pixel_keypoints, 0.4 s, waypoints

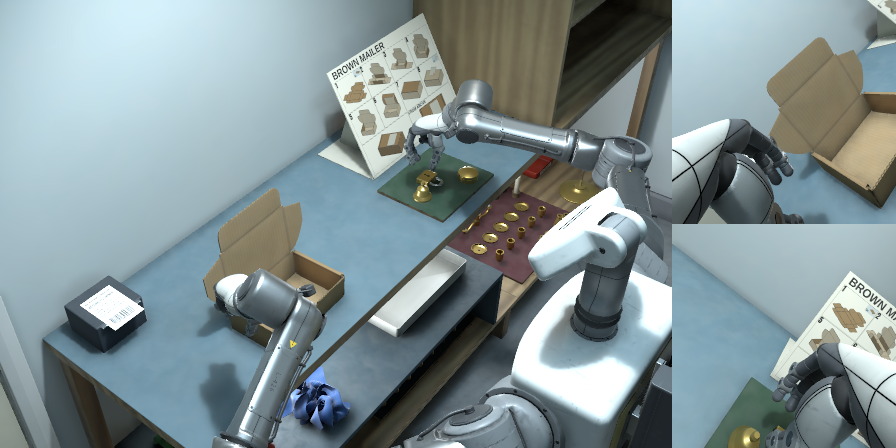R 214 -153 2002, 1 76 65, -78 -40 48, 32, tips 15 28 135, 28 77 137, 6 75 136, -11 43 70. L -173 178 1536, -7 67 74, 54 65 -53, 40, tips 14 -22 134, 26 -79 135, 7 -79 135, -11 -43 71. Base. Camera 1289, -2 -77 -64

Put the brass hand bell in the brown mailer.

R588386527598454523572436529t498486499i498511498m500513499r500500500 L406581500414656501400625499t500499500r500499500 B500500500
